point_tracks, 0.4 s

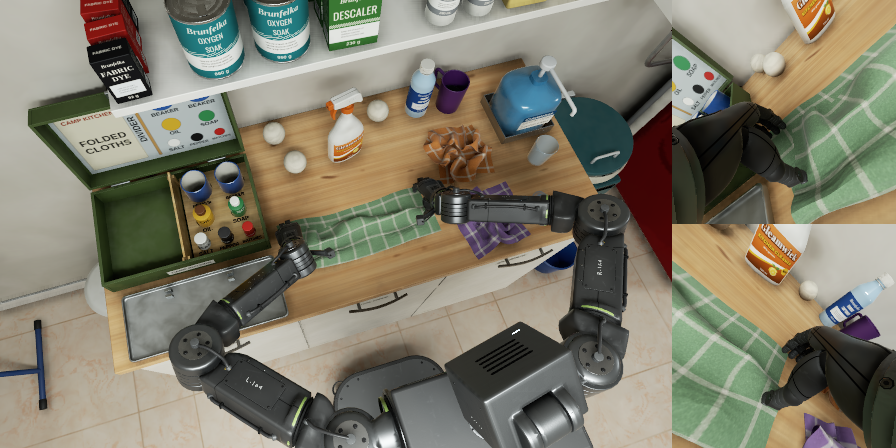R 234 -60 1258, -1 36 93, -29 -89 34, 62, tips 13 5 105, 18 79 105, 3 79 105, -10 80 102, -23 80 90. L -103 50 1212, -1 35 94, 29 90 -34, 64, tips 13 -3 105, 18 -79 105, 4 -79 105, -11 -79 102, -23 -80 90. Base. Camera 2077, 1 -37 -93
0: (429.6, 181.7, 1.146)
1: (426.1, 214.3, 1.244)
2: (415.5, 188.1, 1.272)
3: (0.013, 0.005, 0.105)
4: (0.018, 0.079, 0.105)
5: (0.003, 0.079, 0.105)
6: (-0.010, 0.080, 0.102)
7: (-0.023, 0.080, 0.090)
10: (292.5, 226.3, 1.100)
11: (300.2, 256.7, 1.198)
12: (291.9, 227.8, 1.226)
13: (0.013, -0.003, 0.105)
14: (0.018, -0.079, 0.105)
15: (0.004, -0.079, 0.105)
16: (-0.011, -0.079, 0.102)
17: (-0.023, -0.080, 0.090)
base: (0.000, 0.000, 0.000)

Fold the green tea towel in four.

0: (435.6, 177.5, 1.101)
1: (431.3, 212.4, 1.198)
2: (419.6, 183.5, 1.227)
3: (0.013, 0.000, 0.105)
10: (293.0, 223.1, 1.054)
11: (301.0, 255.5, 1.152)
12: (292.1, 224.5, 1.181)
13: (0.013, 0.000, 0.105)
14: (0.018, -0.079, 0.106)
17: (-0.024, -0.080, 0.089)
